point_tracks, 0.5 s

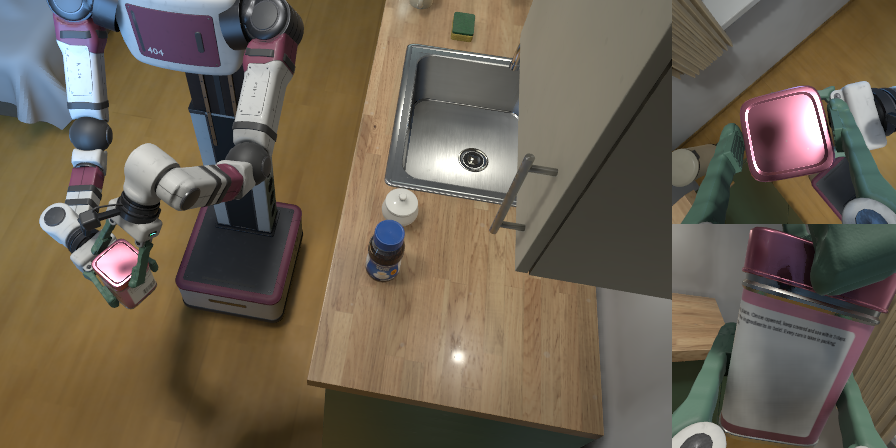R -386 109 1131, 78 53 -34, -63 65 -43, 82. L -387 69 1067, -43 75 50, -77 -59 23, 81. Camera 2162, 3 -52 -85
0: (89.7, 246.2, 1.172)
1: (150.8, 262.2, 1.153)
2: (109.2, 299.4, 1.109)
10: (135.8, 210.3, 1.008)
11: (98.5, 244.6, 1.079)
12: (137.7, 279.0, 1.056)

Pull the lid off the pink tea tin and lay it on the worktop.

0: (89.7, 245.8, 1.172)
1: (148.9, 263.4, 1.151)
2: (111.2, 297.2, 1.111)
10: (135.2, 207.5, 1.001)
11: (99.3, 243.9, 1.070)
12: (135.2, 275.4, 1.049)
